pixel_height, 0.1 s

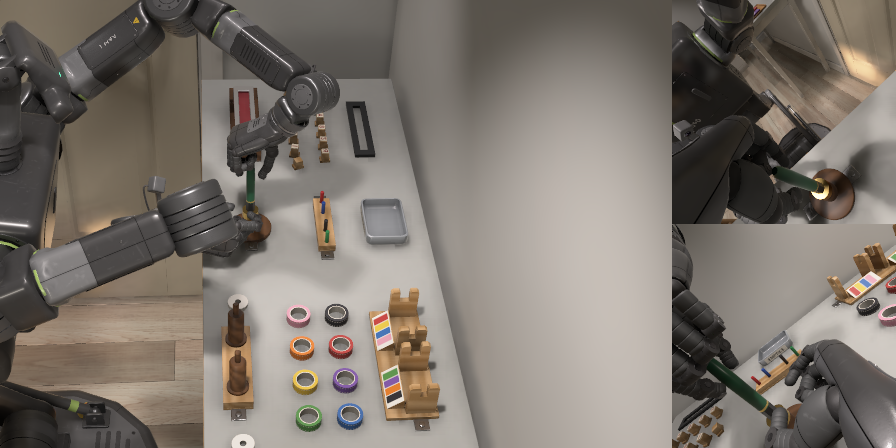R -89 1267 1393, 43 26 86, 89 0 -45, 15, tips 17 26 106, 18 68 108, 6 44 74, -10 40 66, -21 39 60. L -78 1200 1424, -1 100 0, 100 1 -8, 14, tips 15 -26 124, 15 -67 125, 6 -44 74, -10 -40 66, -21 -39 60. Base. Camera 1343, 4 68 73, 100 -6 0

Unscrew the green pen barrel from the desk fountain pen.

R243209077500500500499t500500500i499500500m500500500r500500500l501501500 L249170144500500500497t500497500i500502500m500500499l500500499 B500500500
